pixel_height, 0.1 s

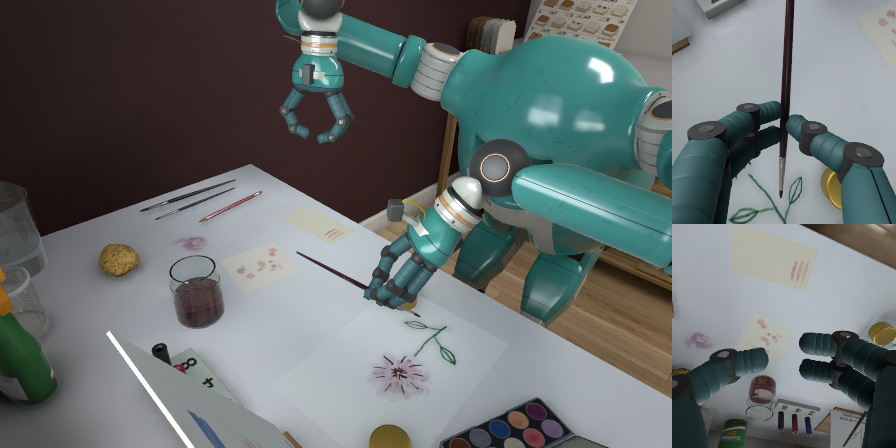R -34 326 784, -5 99 -12, 92 0 -39, 22, tips 0 -20 130, 12 19 130, -12 19 131. L 66 438 507, -60 80 -5, -9 0 100, 1, tips 0 10 145, 12 -9 147, -12 -9 146. Base. Camera 536, 1 54 84, 100 -1 0

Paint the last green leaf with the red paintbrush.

R313139211500500500501t500500500i500500500m500500500 L384287112500500500499t500486494i500512495m500512495 B500500500
